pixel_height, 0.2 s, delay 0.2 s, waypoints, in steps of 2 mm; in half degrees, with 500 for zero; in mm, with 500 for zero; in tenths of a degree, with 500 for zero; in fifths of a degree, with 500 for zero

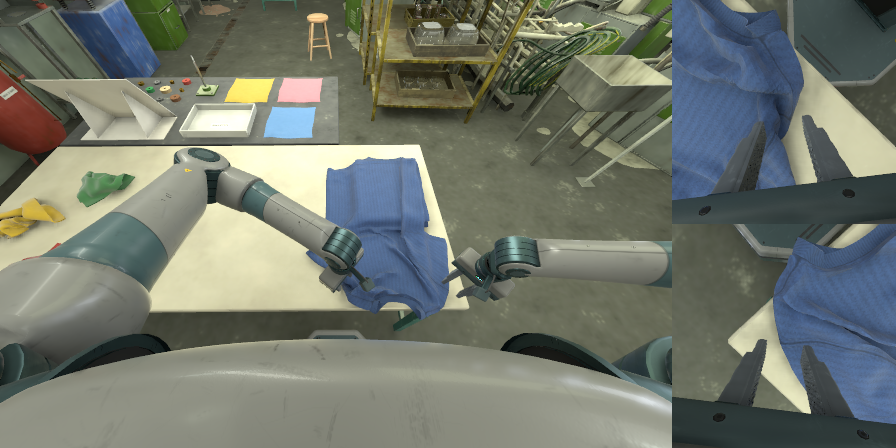R 361 688 200, -5 100 5, -65 -6 76, 43. L 21 688 221, 4 100 5, -63 7 -77, 46. Base. Head 0 58. Camera 1558, 0 85 53, 100 0 0

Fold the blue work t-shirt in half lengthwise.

R453286435501491500500 L343280434500510500500 B500500500 E497497
